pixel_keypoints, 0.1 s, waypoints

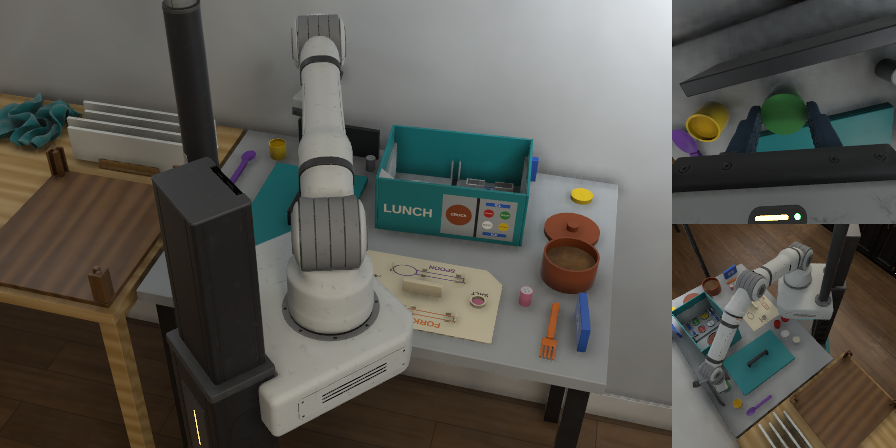R -43 -198 2067, 1 79 61, 89 27 -36, 48. Base. Camera 1177, -1 -79 -62

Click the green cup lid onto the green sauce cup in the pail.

R480319504471379503493388505 B499500500
